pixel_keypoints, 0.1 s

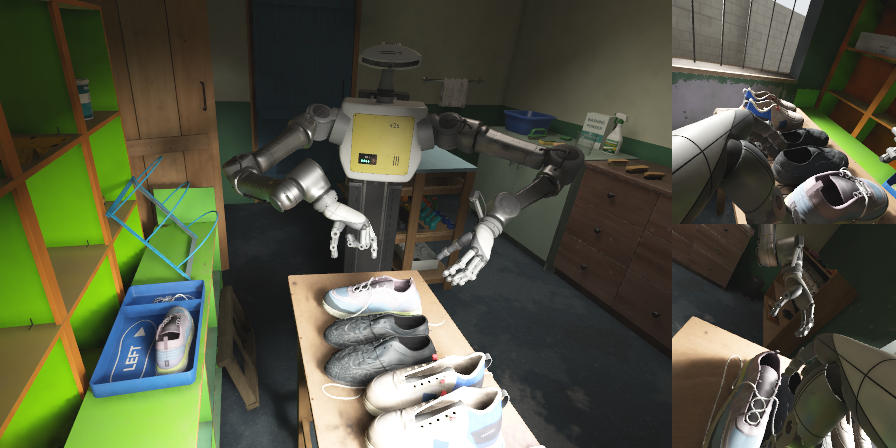R 47 75 1004, 5 94 35, 98 2 -19, 58, tips 10 0 134, 16 102 135, 7 47 80, -11 43 72. L 284 105 1006, -80 54 27, 1 -43 90, 83, tips 10 -1 134, 25 -100 135, 6 -101 135, -11 -101 132. Base. Camera 869, 5 -90 -43

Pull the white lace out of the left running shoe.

R505485505491548506524551504t500500500m500500500r500500500 L636529502592551499600580506t500500500i500500500m500500500r500500500 B500500500
